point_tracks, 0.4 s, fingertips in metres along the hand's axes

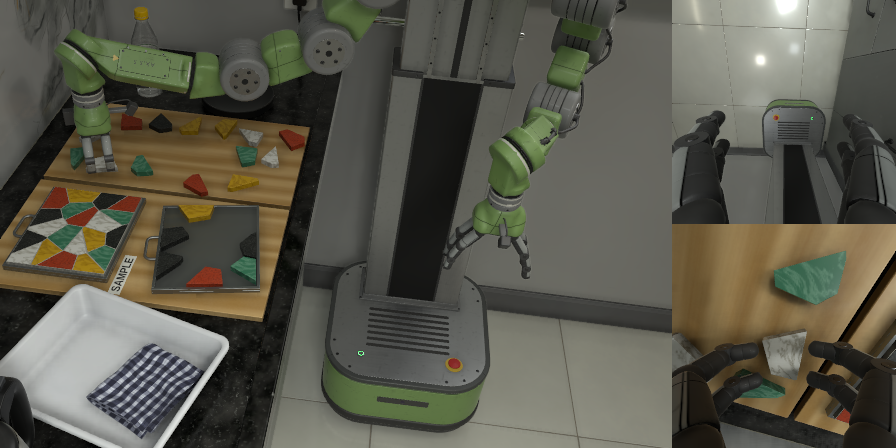R -499 -132 1539, -7 75 66, 32 64 -70, 48, tips 18 -32 130, 18 32 131, -18 32 131, -18 -32 131. L 288 72 1390, -7 75 66, -99 -12 3, 126, tips 18 74 147, 18 -74 147, -18 -74 147, -18 74 147. Base. Camera 978, 7 -75 -66
0: (90.5, 112.6, 1.460)
1: (97.7, 151.4, 1.563)
2: (100.7, 170.2, 1.516)
3 thumb: (0.018, -0.032, 0.130)
4 index: (0.018, 0.032, 0.131)
5 middle: (-0.018, 0.032, 0.131)
6 ring: (-0.018, -0.032, 0.131)
10: (499.0, 213.1, 1.311)
11: (447.4, 255.9, 1.393)
12: (523.7, 265.1, 1.388)
13 thumb: (0.018, 0.074, 0.147)
14 index: (0.018, -0.074, 0.147)
15 middle: (-0.018, -0.074, 0.147)
16 ring: (-0.018, 0.074, 0.147)
base: (0.000, 0.000, 0.000)

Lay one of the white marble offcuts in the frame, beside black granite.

0: (91.2, 115.7, 1.465)
1: (98.4, 155.5, 1.564)
2: (101.1, 171.7, 1.523)
3 thumb: (0.018, -0.027, 0.130)
4 index: (0.018, 0.027, 0.131)
5 middle: (-0.018, 0.027, 0.131)
6 ring: (-0.018, -0.027, 0.131)
10: (499.1, 213.0, 1.311)
11: (447.4, 255.9, 1.393)
12: (523.7, 265.1, 1.388)
